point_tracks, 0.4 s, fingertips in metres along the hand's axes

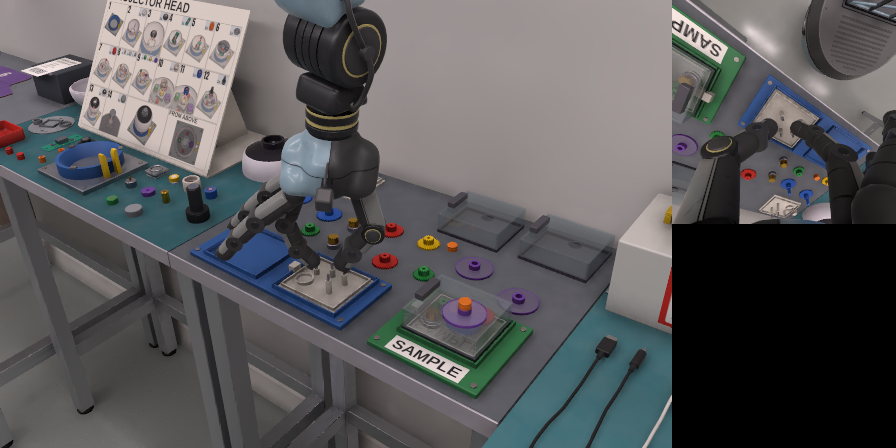R -11 39 857, -3 83 56, -99 -10 8, 16, tips 0 -21 176, 30 124 157, 0 19 179, -30 124 157. Camera 1348, -5 -85 -52
0: (329.2, 171.0, 0.790)
1: (340.5, 254.9, 0.855)
2: (312.2, 252.1, 0.858)
3 thumb: (0.000, -0.021, 0.176)
4 index: (0.030, 0.124, 0.157)
5 middle: (0.000, 0.019, 0.179)
6 ring: (-0.030, 0.124, 0.157)

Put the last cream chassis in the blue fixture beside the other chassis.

0: (303.0, 159.8, 0.808)
1: (315.9, 244.4, 0.871)
2: (290.5, 237.4, 0.882)
5 middle: (0.000, 0.019, 0.178)
